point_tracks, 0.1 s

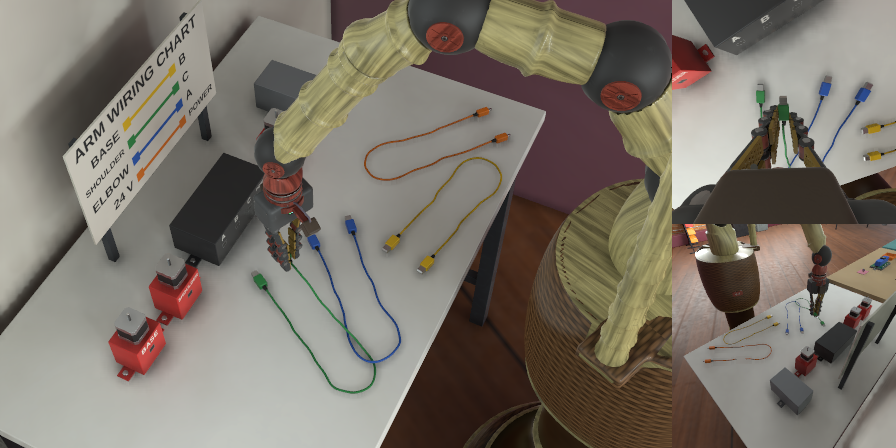R -87 52 1755, 0 60 80, 79 -50 37, 15. Base. Camera 2338, -1 -60 -80
0: (283.6, 211.5, 1.659)
1: (278.4, 257.1, 1.749)
2: (294.3, 247.1, 1.762)
base: (0.000, 0.000, 0.000)

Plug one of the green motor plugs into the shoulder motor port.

0: (256.7, 234.6, 1.633)
1: (257.7, 278.2, 1.725)
2: (265.3, 270.9, 1.734)
